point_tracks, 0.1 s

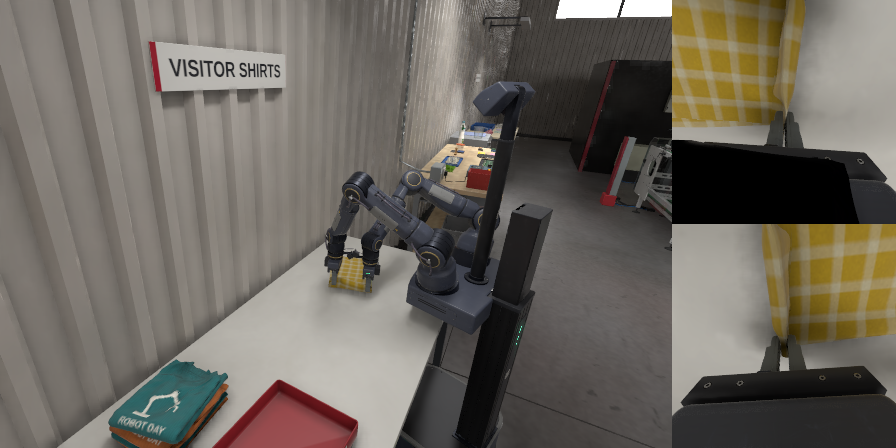R 139 279 1573, -3 92 39, 19 -37 91, 11. L -7 253 1591, -4 92 38, -18 37 -91, 3. Base. Camera 889, 4 -92 -39
0: (368.9, 262.7, 1.527)
1: (366.6, 288.8, 1.559)
2: (367.3, 285.1, 1.587)
10: (334.5, 256.3, 1.545)
11: (332.9, 281.8, 1.581)
12: (333.9, 279.2, 1.601)
base: (0.000, 0.000, 0.000)

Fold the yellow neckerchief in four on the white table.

0: (368.9, 262.0, 1.528)
1: (366.6, 287.8, 1.563)
2: (367.3, 284.7, 1.586)
10: (334.7, 255.6, 1.546)
11: (333.1, 281.1, 1.582)
12: (334.0, 278.5, 1.603)
